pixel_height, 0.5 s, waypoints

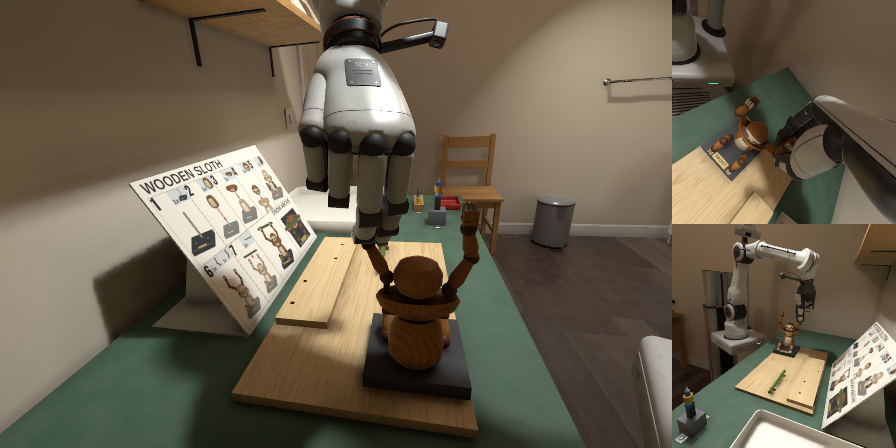R 33 141 362, -9 99 14, 7 15 -99, 4, tips 22 52 176, 34 79 178, 8 74 176, -15 60 80, -31 59 72. Camera 360, -2 35 94, 100 6 0

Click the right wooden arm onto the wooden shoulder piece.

R369231211500499500496t502525491i497486495m500492496r500500500l501500500
